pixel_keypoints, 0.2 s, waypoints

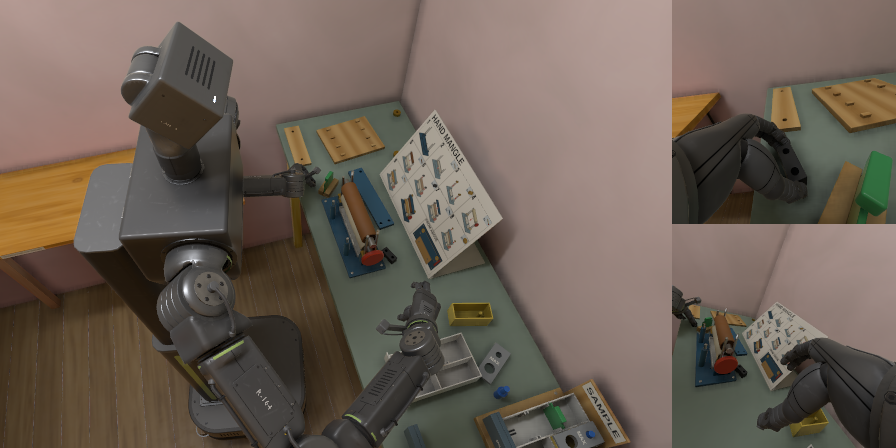R 169 181 1033, -17 16 97, 49 -84 22, 67, tips 13 0 105, 20 79 106, 5 79 106, -8 34 55, -18 33 50. L -94 -157 1514, 44 21 87, 53 72 -45, 49, tips 13 -6 105, 20 -68 106, 5 -68 105, -8 -34 55, -18 -33 50. Base. Camera 2050, 3 -55 -83

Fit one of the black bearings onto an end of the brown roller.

R590616500562641499581588501t500500500i500500500m500500500r500500500l500500500 L453413500476438502467421499t500497500i500504500m500501500r500500500l500500500 B500500500
